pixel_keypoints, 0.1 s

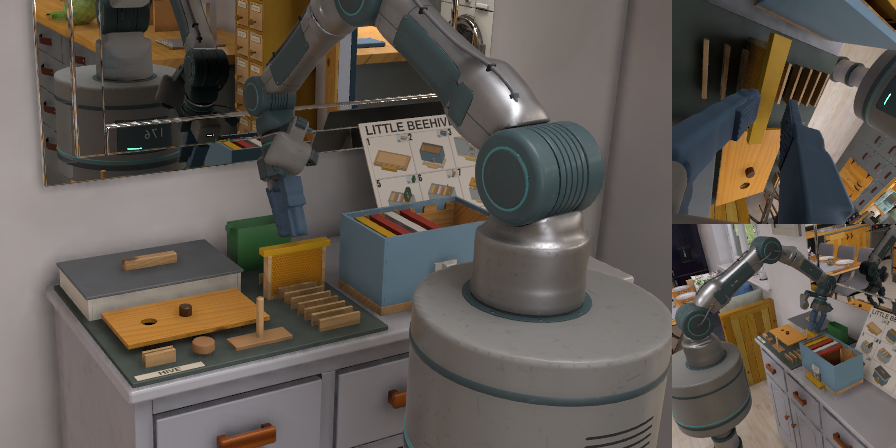R -69 10 1807, 20 98 -7, 47 -16 -87, 27. Base. Camera 748, 3 -94 -33

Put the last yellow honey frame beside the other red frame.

R448415501455516502467509502 B500500500
